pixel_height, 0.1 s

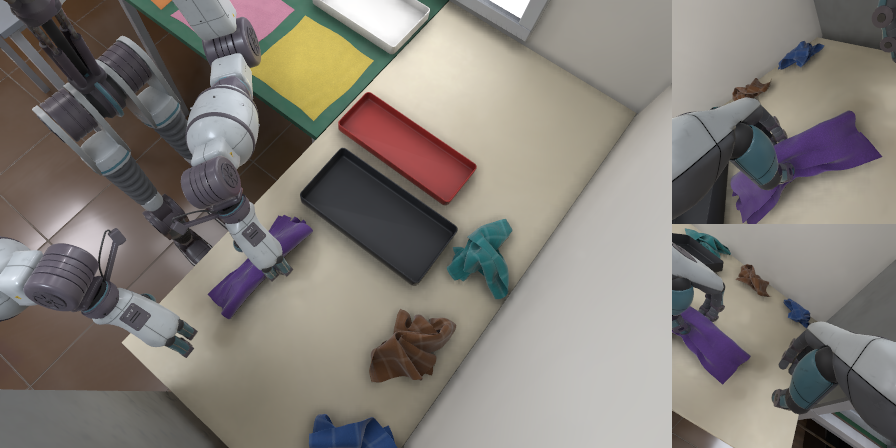R -321 936 124, -1 100 0, 83 1 -56, 39, tips 21 28 153, 30 88 155, 6 88 155. L -158 1005 274, -1 100 -1, -76 0 65, 27, tips 21 -33 152, 30 -79 154, 6 -81 153. Base. Camera 1047, 0 94 34, 100 0 0

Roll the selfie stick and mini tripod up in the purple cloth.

R172326111500500500499t500500500i500500500m500500500 L263262047500500500482t502491499i499508499m500504500 B500500500
